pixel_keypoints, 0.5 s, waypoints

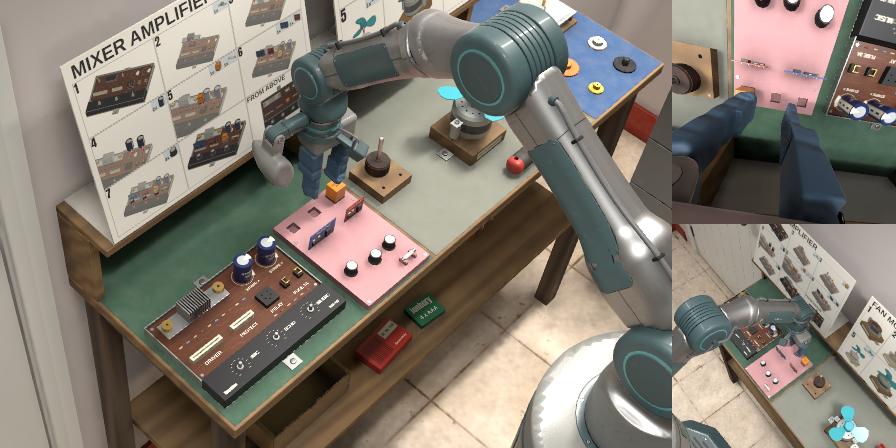R -37 -60 1793, -9 64 76, -75 46 -47, 35. Base. Camera 1429, 8 -63 -77

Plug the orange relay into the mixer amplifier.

R501357527507420526483444526 B500500500
